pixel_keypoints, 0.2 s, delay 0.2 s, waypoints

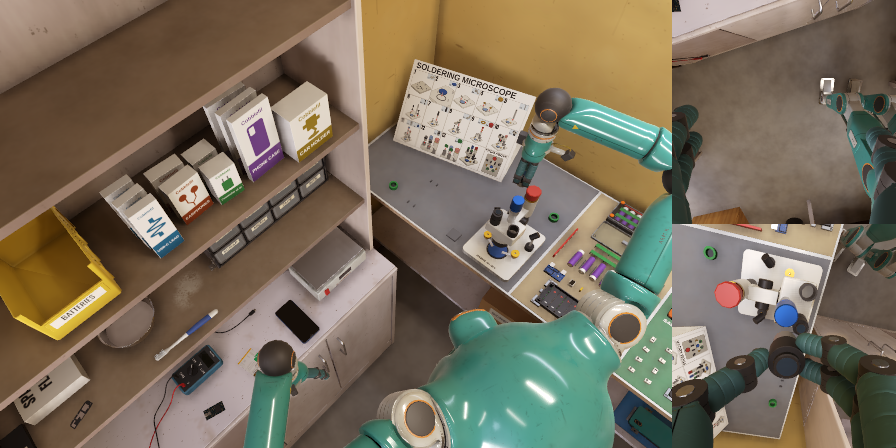R 478 -124 1205, 8 54 84, -52 74 -43, 18, tips 0 -18 145, 12 17 146, -12 18 147. L -94 390 1128, 9 54 83, 91 -39 15, 126, tips 0 75 145, 12 -74 147, -12 -74 147. Base. Camera 1350, -9 -54 -84

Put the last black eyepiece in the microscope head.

R703410497693452493686459502t500514495i500491497m500487495 L451723499488724500431765499 B500500500
